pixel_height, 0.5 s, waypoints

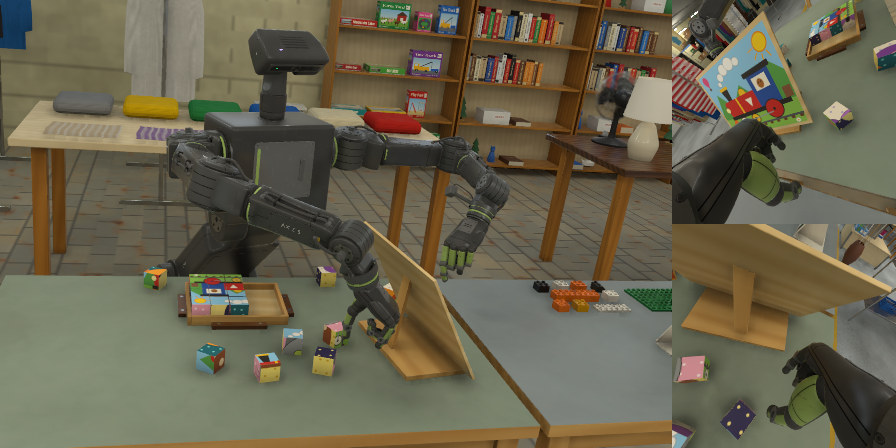R 124 647 1227, -26 95 15, 96 25 7, 34, tips 15 13 125, 15 80 126, 6 43 74, -10 40 66, -21 39 59. L 351 639 1581, 1 100 -1, 64 0 77, 34, tips 15 -13 124, 15 -80 125, 6 -44 74, -10 -40 66, -21 -39 59. Base. Camera 742, 4 33 94, 99 -11 0

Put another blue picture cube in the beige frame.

R353321085540457491501t500500500i500500500m500500500r500500500l500500500 L469277104498422494499t500501500i500500500m500500500r500500500l500500499
